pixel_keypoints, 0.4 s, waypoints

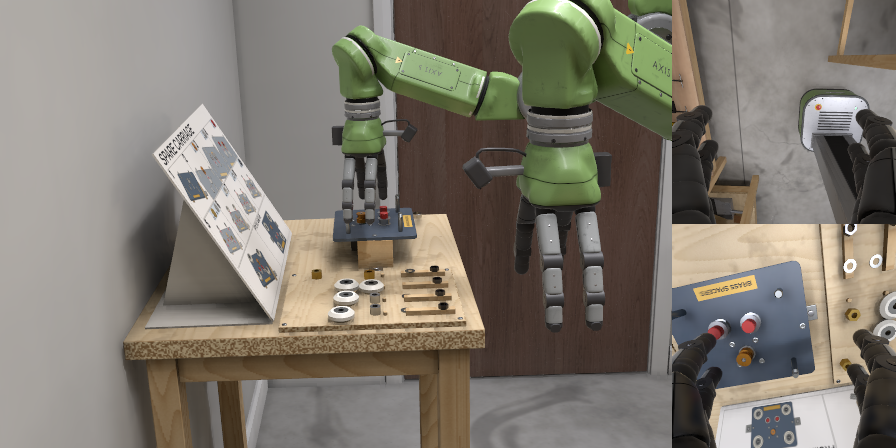R 52 -36 1475, 5 95 30, -20 30 -93, 126, tips 18 -70 147, 18 72 147, -18 72 147, -18 -72 147. L 219 63 858, 5 95 30, 1 -30 95, 126, tips 18 74 147, 18 -74 147, -18 -74 147, -18 74 147. Base. Camera 1336, -5 -95 -30

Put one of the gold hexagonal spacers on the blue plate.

R522364496531454487518482506t500514500i500482500m500481500r500520500 L719418500700555500735636500 B500500500
